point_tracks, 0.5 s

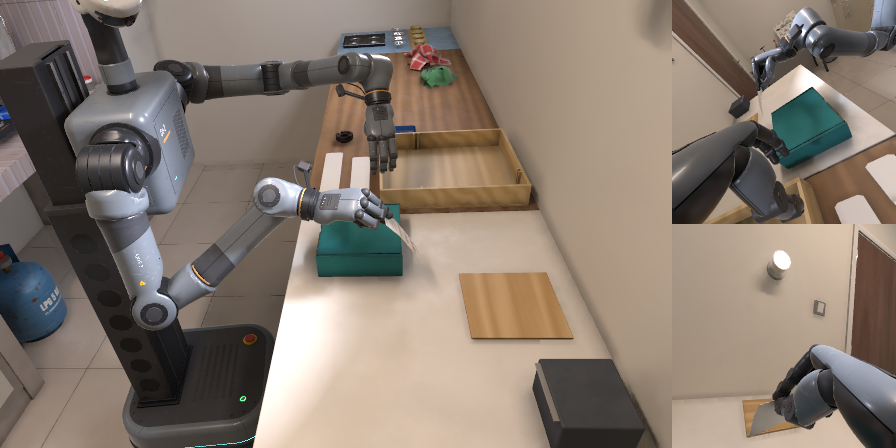R 96 -13 964, 81 38 45, 54 -19 -82, 0, tips 15 39 122, 24 48 124, 6 45 63, -14 43 56. L 99 -156 1224, 6 82 57, -9 -56 82, 55, tips 17 -11 124, 27 -82 125, 6 -83 124, -16 -83 121. Base. Camera 712, -8 -82 -57
0: (334.6, 191.4, 0.910)
1: (381.0, 217.5, 0.972)
2: (387.4, 215.5, 0.956)
3: (0.015, 0.039, 0.122)
4: (0.024, 0.048, 0.124)
5: (0.006, 0.045, 0.063)
6: (-0.014, 0.043, 0.056)
10: (374.1, 114.6, 1.156)
11: (372.4, 153.7, 1.254)
12: (377.1, 167.4, 1.193)
13: (0.017, -0.011, 0.124)
14: (0.027, -0.082, 0.125)
15: (0.006, -0.083, 0.124)
16: (-0.016, -0.083, 0.121)
base: (0.000, 0.000, 0.000)

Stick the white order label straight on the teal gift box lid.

0: (305.8, 173.5, 1.001)
1: (353.8, 194.1, 1.057)
2: (358.6, 191.2, 1.040)
3: (0.018, 0.050, 0.119)
4: (0.023, 0.037, 0.120)
6: (-0.013, 0.043, 0.057)
10: (374.1, 114.6, 1.155)
11: (372.4, 153.7, 1.254)
12: (377.2, 167.4, 1.192)
13: (0.016, -0.012, 0.124)
14: (0.027, -0.083, 0.124)
16: (-0.016, -0.082, 0.121)
